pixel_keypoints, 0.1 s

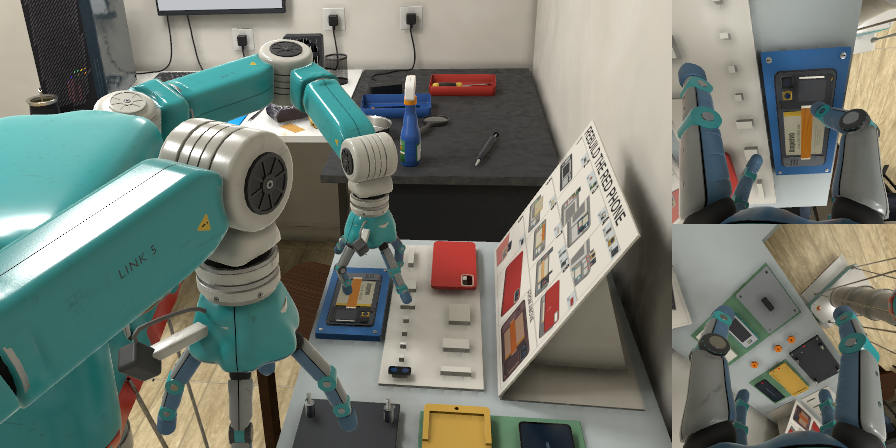R -64 157 589, 5 89 45, 2 -45 89, 126, tips 0 -73 123, 72 0 123, 0 72 123, -72 0 123. L 58 90 1204, 4 89 45, -83 28 -48, 78, tips 0 46 123, 94 0 111, 0 -46 123, -96 0 108. Base. Camera 687, -5 -89 -45

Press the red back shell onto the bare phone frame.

R404600500 L544473511526590502564552519t500500500i503500497m500500500r500500500
